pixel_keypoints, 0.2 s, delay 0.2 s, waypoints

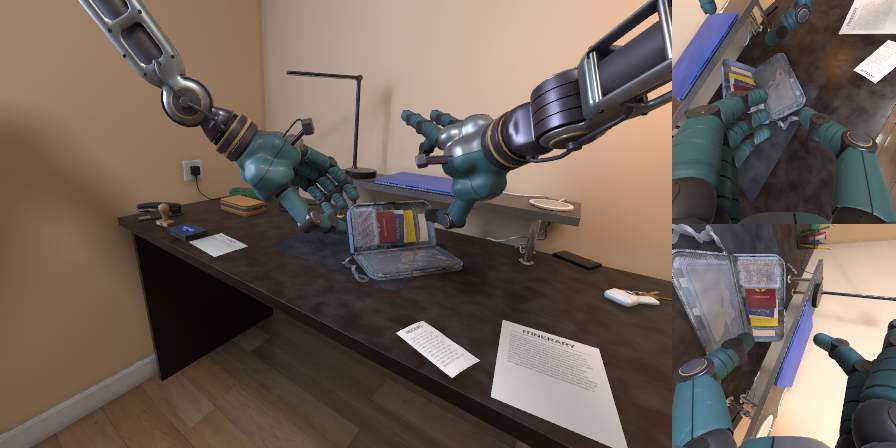R 215 -89 722, -22 15 96, -12 -98 13, 104, tips 0 -67 231, 37 164 207, 0 65 234, -37 164 207. L 1 -26 689, 73 52 44, -5 68 -73, 51, tips 0 41 232, 37 -38 235, 0 -38 235, -37 -38 235. Camera 361, 3 -95 -32

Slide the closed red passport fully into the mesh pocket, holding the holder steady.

done
